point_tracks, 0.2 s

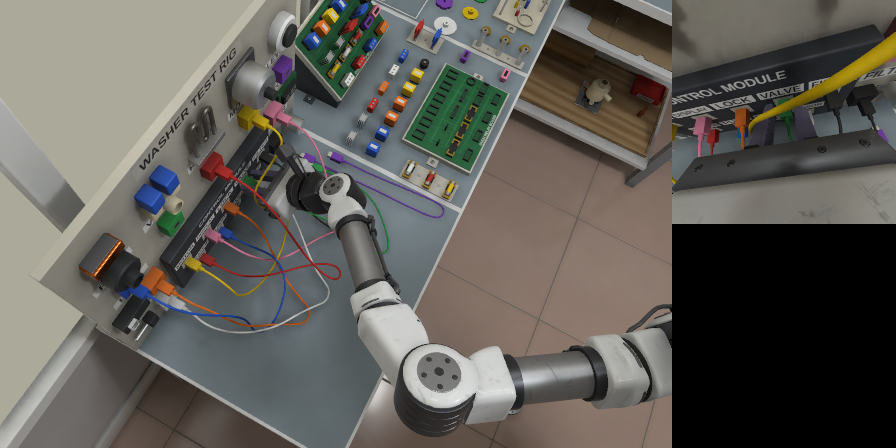R -160 -80 1057, -77 -16 62, 47 -80 38, 26. Camera 1095, 9 -39 -92
0: (296.8, 189.1, 0.983)
1: (245.2, 190.8, 1.048)
2: (257.8, 172.5, 1.066)

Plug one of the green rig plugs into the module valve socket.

0: (302.1, 187.9, 0.969)
1: (248.7, 190.9, 1.034)
2: (262.8, 170.2, 1.053)
